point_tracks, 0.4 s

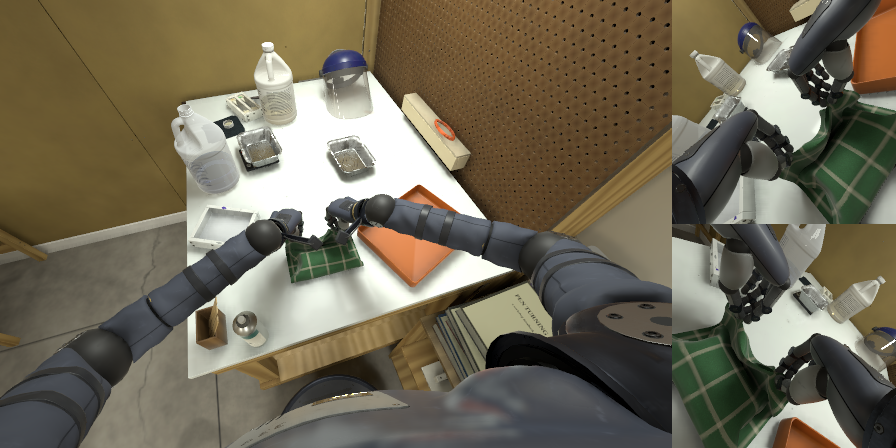R 3 12 791, -7 51 86, -70 -64 32, 0, tips 16 45 122, 21 59 125, 4 56 124, -13 53 122, -28 55 109. L -110 34 761, 2 48 88, -17 86 -47, 0, tips 15 -44 123, 21 -55 126, 4 -52 124, -13 -49 121, -28 -51 110. Base. Head -15 55. Camera 1601, 0 -57 -82
0: (339.4, 203.6, 0.688)
1: (338.3, 229.4, 0.788)
2: (333.5, 225.0, 0.794)
3: (0.016, 0.045, 0.122)
4: (0.021, 0.059, 0.125)
5: (0.004, 0.056, 0.124)
6: (-0.013, 0.053, 0.122)
7: (-0.028, 0.055, 0.109)
10: (288.7, 213.2, 0.656)
11: (294.9, 238.4, 0.757)
12: (296.6, 232.1, 0.766)
13: (0.015, -0.044, 0.123)
14: (0.021, -0.055, 0.126)
15: (0.004, -0.052, 0.124)
16: (-0.013, -0.049, 0.121)
17: (-0.028, -0.051, 0.110)
base: (0.000, 0.000, 0.000)
head: (-0.261, 0.960)

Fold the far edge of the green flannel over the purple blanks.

0: (343.6, 212.3, 0.676)
1: (340.5, 236.2, 0.778)
2: (335.7, 231.5, 0.784)
3: (0.017, 0.053, 0.118)
4: (0.020, 0.051, 0.122)
5: (0.005, 0.053, 0.123)
10: (290.9, 224.2, 0.644)
11: (297.5, 246.5, 0.747)
12: (299.0, 239.8, 0.756)
13: (0.017, -0.056, 0.118)
14: (0.020, -0.046, 0.122)
15: (0.004, -0.050, 0.123)
